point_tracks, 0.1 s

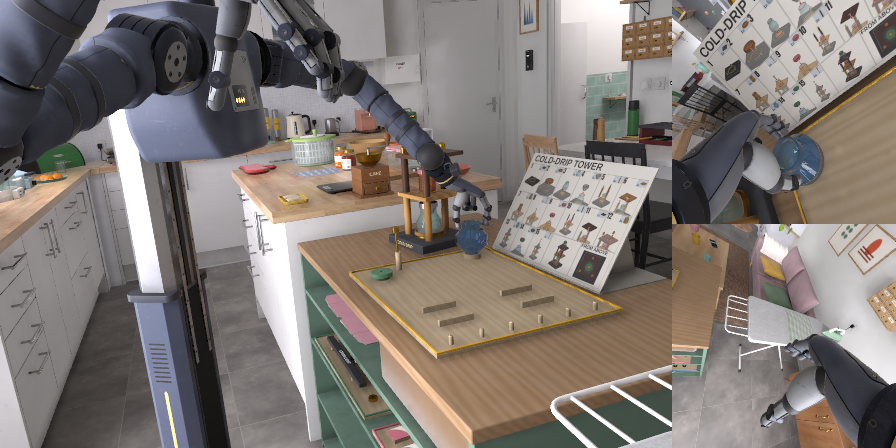R -60 -124 509, 9 97 24, 96 -3 -26, 96, tips 15 -12 123, 21 106 124, 4 106 125, -13 107 122, -28 104 102. L 372 -4 1486, 10 97 24, -96 16 -24, 65, tips 15 -7 124, 24 -87 126, 6 -87 125, -10 -40 66, -21 -39 59. Base. Camera 496, -9 -97 -24
0: (254.7, -46.5, 0.480)
1: (215.4, 97.2, 0.525)
2: (330.2, 85.9, 0.494)
3: (0.015, -0.012, 0.123)
4: (0.021, 0.106, 0.124)
5: (0.004, 0.106, 0.125)
6: (-0.013, 0.107, 0.122)
7: (-0.028, 0.104, 0.102)
10: (468.7, 178.5, 1.457)
11: (456.4, 223.9, 1.476)
12: (484.1, 219.1, 1.496)
13: (0.015, -0.007, 0.124)
14: (0.024, -0.087, 0.126)
15: (0.006, -0.087, 0.125)
16: (-0.010, -0.040, 0.066)
17: (-0.021, -0.039, 0.059)
base: (0.000, 0.000, 0.000)

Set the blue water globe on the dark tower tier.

0: (254.5, -46.5, 0.480)
1: (215.3, 97.2, 0.525)
2: (330.1, 85.9, 0.494)
10: (468.5, 178.6, 1.457)
11: (456.5, 223.9, 1.476)
12: (483.7, 219.2, 1.496)
13: (0.015, -0.009, 0.124)
14: (0.024, -0.085, 0.126)
15: (0.006, -0.084, 0.125)
16: (-0.010, -0.041, 0.066)
